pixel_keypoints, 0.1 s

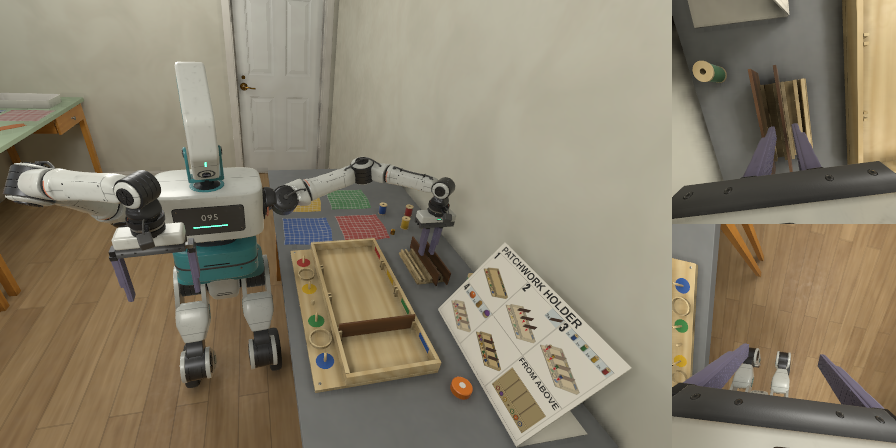R -395 152 790, -7 84 53, -96 9 -27, 128. L 334 99 1265, -8 84 54, -97 5 -22, 30. Base. Camera 803, 7 -84 -53

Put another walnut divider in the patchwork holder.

R318534500 L596498500 B500500500
